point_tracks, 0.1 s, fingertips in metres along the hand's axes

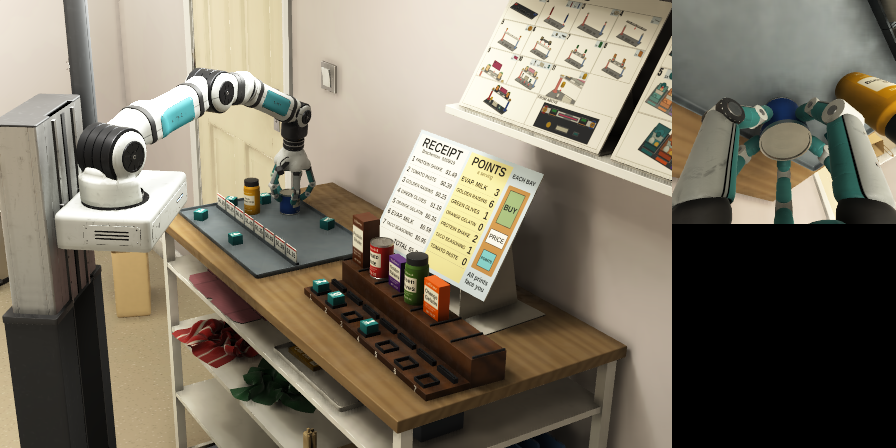R -132 -84 2835, -8 88 47, -29 -47 83, 54, tips 0 -35 147, 34 -11 146, 21 29 146, -20 27 147, -32 -10 146. Base. Camera 1003, 0 -93 -36
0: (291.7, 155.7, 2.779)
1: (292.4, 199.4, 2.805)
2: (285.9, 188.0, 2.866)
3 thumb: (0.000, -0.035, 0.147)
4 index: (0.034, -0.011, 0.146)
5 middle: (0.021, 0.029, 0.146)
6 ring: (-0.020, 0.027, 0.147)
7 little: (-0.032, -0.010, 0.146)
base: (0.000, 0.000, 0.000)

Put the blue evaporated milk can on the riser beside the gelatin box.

0: (291.6, 154.5, 2.776)
1: (291.5, 197.1, 2.808)
2: (286.5, 188.2, 2.856)
3 thumb: (0.000, -0.014, 0.138)
4 index: (0.006, -0.002, 0.133)
5 middle: (0.005, 0.006, 0.133)
6 ring: (-0.003, 0.004, 0.133)
7 little: (-0.006, -0.002, 0.133)
